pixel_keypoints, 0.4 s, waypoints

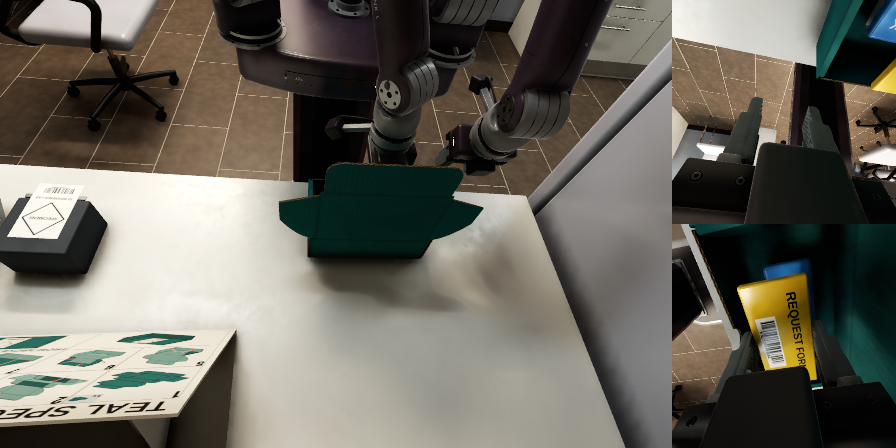R 71 -60 648, -10 56 82, 4 83 -56, 56. L 222 -114 653, -9 11 99, -100 -4 -9, 44. Base. Camera 607, 10 -55 -83

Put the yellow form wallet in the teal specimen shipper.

R548404531532448523536492529 L650374500 B500500500
